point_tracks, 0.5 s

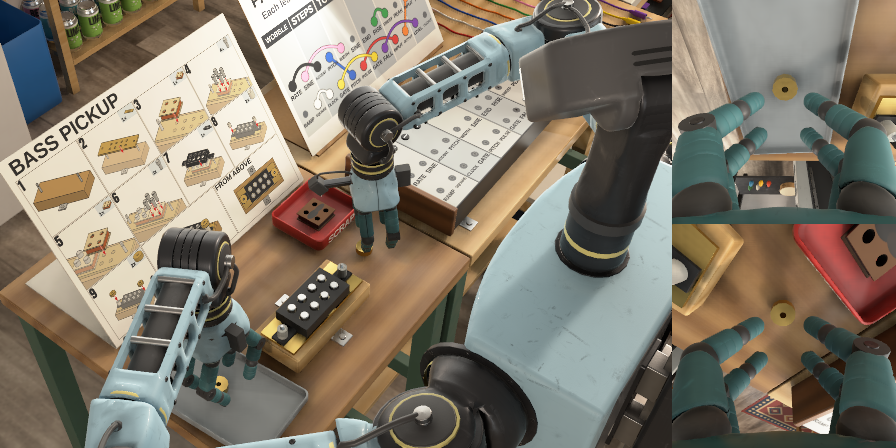R 59 10 1317, 6 67 74, -15 -73 67, 33, tips 18 -25 131, 19 25 131, -19 25 131, -19 -24 131. L -143 198 1131, 7 72 69, 60 -58 55, 33, tips 19 25 131, 19 -25 131, -19 -24 131, -19 24 131. Base. Camera 1016, 1 -68 -73
0: (371.9, 172.4, 1.229)
1: (377.6, 242.6, 1.299)
2: (371.4, 216.8, 1.335)
3: (0.018, -0.025, 0.131)
4: (0.019, 0.025, 0.131)
5: (-0.019, 0.025, 0.131)
6: (-0.019, -0.024, 0.131)
10: (209.1, 315.9, 1.049)
11: (238.1, 362.6, 1.146)
12: (210.7, 390.6, 1.117)
13: (0.019, 0.025, 0.131)
14: (0.019, -0.025, 0.131)
15: (-0.019, -0.024, 0.131)
16: (-0.019, 0.024, 0.131)
base: (0.000, 0.000, 0.000)

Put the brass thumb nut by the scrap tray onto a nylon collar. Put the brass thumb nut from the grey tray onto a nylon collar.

0: (372.9, 184.2, 1.244)
1: (378.6, 252.9, 1.315)
2: (372.3, 227.0, 1.351)
10: (212.5, 327.8, 1.066)
11: (241.0, 372.7, 1.163)
12: (213.6, 400.8, 1.134)
16: (-0.019, 0.025, 0.131)
